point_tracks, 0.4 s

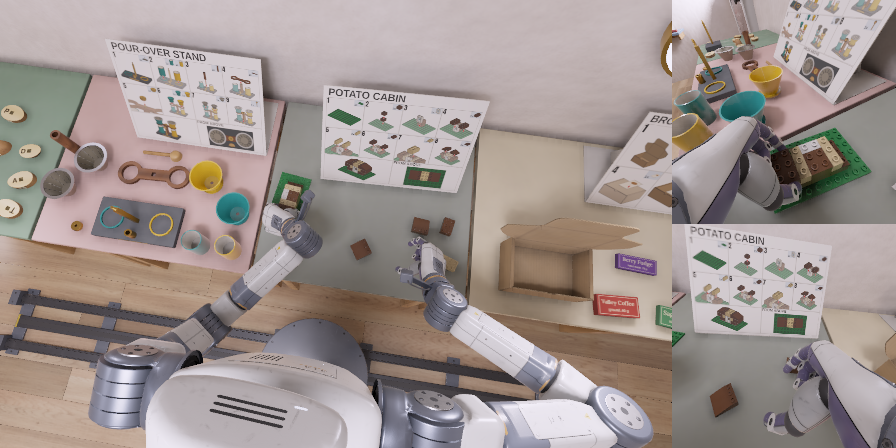R 181 83 982, -41 3 91, 46 -85 24, 39, tips 15 9 124, 15 84 125, 6 43 74, -10 40 66, -21 39 59. L -148 -44 1109, 13 -20 97, 96 27 -8, 27, tips 15 -17 124, 15 -74 125, 6 -45 62, -10 -42 56, -22 -41 51. Base. Camera 1904, 0 -27 -96
0: (435.5, 257.7, 0.873)
1: (400.2, 265.3, 0.975)
2: (409.9, 245.2, 0.989)
3: (0.015, 0.009, 0.124)
4: (0.015, 0.084, 0.125)
5: (0.006, 0.043, 0.074)
6: (-0.010, 0.040, 0.066)
7: (-0.021, 0.039, 0.059)
10: (272.0, 215.5, 0.992)
11: (291.9, 210.2, 1.107)
12: (276.5, 205.8, 1.110)
13: (0.015, -0.017, 0.124)
14: (0.015, -0.074, 0.125)
15: (0.006, -0.045, 0.062)
16: (-0.010, -0.042, 0.056)
17: (-0.022, -0.041, 0.051)
base: (0.000, 0.000, 0.000)

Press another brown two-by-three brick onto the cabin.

0: (435.6, 257.7, 0.873)
1: (400.3, 265.3, 0.975)
2: (409.9, 245.2, 0.989)
3: (0.015, 0.009, 0.125)
4: (0.015, 0.084, 0.126)
7: (-0.021, 0.040, 0.059)
10: (272.3, 215.7, 0.995)
11: (289.6, 209.7, 1.111)
12: (279.2, 206.8, 1.113)
13: (0.016, -0.036, 0.120)
14: (0.018, -0.054, 0.121)
16: (-0.011, -0.042, 0.056)
17: (-0.021, -0.041, 0.052)
